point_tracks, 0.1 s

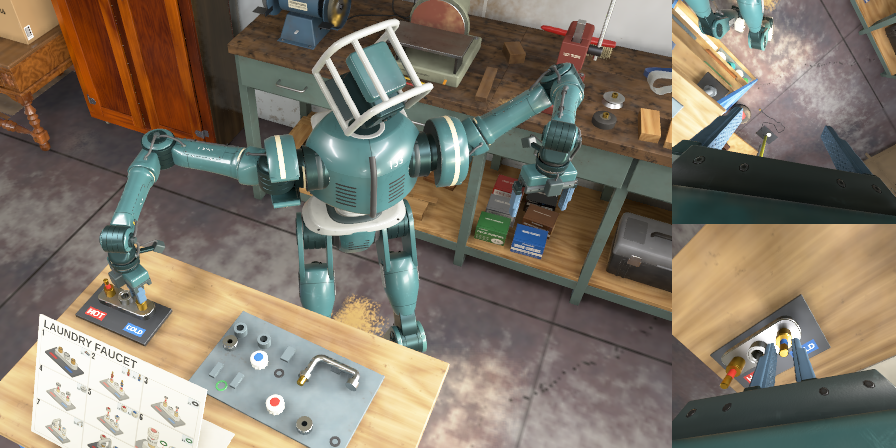R -498 177 1629, 0 69 73, 71 51 -48, 22. L 468 -39 1499, 1 69 72, 98 -13 12, 110. Base. Camera 1384, -1 -69 -72
0: (125.6, 262.9, 1.541)
1: (132.4, 288.8, 1.639)
2: (141.8, 298.2, 1.619)
10: (549.0, 167.3, 1.412)
11: (563.5, 202.8, 1.506)
12: (510.3, 210.0, 1.491)
base: (0.000, 0.000, 0.000)

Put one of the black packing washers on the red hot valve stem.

0: (124.7, 260.5, 1.535)
1: (131.6, 286.6, 1.632)
2: (141.0, 296.0, 1.612)
10: (549.0, 167.3, 1.412)
11: (563.5, 202.8, 1.506)
12: (510.2, 210.0, 1.491)
